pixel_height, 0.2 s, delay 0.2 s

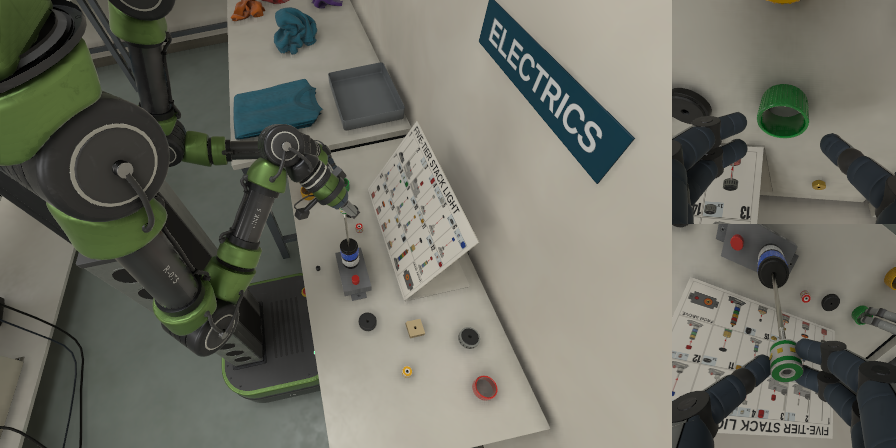R -41 637 479, 23 93 30, -68 -7 73, 16, tips 0 -17 146, 12 17 147, -12 15 147. L -83 881 791, 42 91 1, -9 3 100, 56, tips 0 37 145, 12 -37 147, -12 -36 147. Base. Camera 947, -8 83 56, 100 9 0

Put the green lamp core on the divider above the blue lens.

R344212281500500500485t500506498i500493498m500495498 L335175066500500500501t500500500i500499500m500500500 B500500500
